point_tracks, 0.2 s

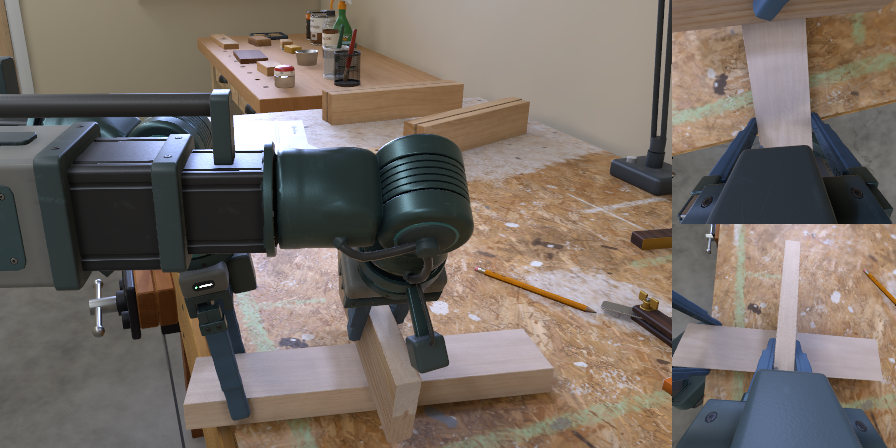R 35 101 664, -10 50 86, 99 -6 15, 21. L -96 150 662, 17 89 42, 15 39 -91, 75. Camera 1304, 0 -92 -39
0: (390.9, 272.4, 0.561)
1: (349.6, 327.9, 0.661)
2: (391.0, 324.3, 0.667)
10: (205.9, 270.1, 0.612)
11: (237.4, 407.9, 0.619)
12: (235.4, 349.4, 0.705)

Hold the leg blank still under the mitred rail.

0: (390.1, 273.2, 0.563)
1: (360.2, 330.3, 0.664)
2: (380.2, 328.6, 0.667)
10: (206.0, 270.4, 0.612)
11: (237.3, 403.0, 0.626)
12: (235.5, 353.5, 0.698)
